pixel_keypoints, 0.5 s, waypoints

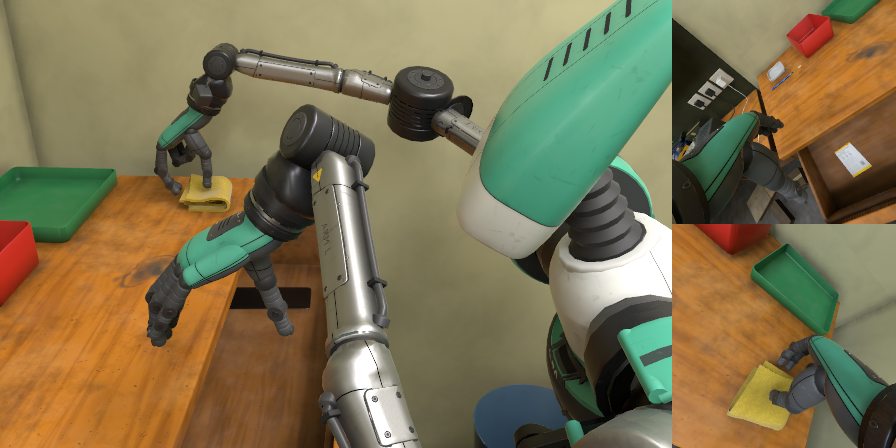R -255 -72 1185, 18 88 43, -98 15 11, 39, tips 15 19 125, 24 74 126, 6 74 126, -10 40 63, -22 40 57. L -110 99 676, 0 89 45, 100 3 -5, 96, tips 15 12 123, 21 -106 124, 4 -106 125, -13 -107 122, -28 -104 102. Camera 684, 0 -89 -46

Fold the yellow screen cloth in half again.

R340317489369418484335417493t500500500i500500499m500501500r500500503l500499502 L380486500
